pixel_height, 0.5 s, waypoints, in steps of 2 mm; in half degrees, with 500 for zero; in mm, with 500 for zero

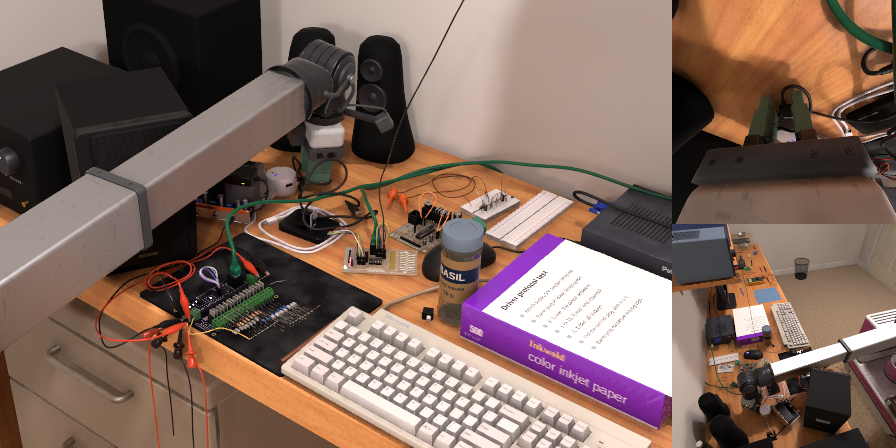R -28 882 1555, -10 99 8, 27 10 -96, 22. Camera 1661, 0 53 84, 100 -1 0

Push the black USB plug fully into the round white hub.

R313168390493495510501
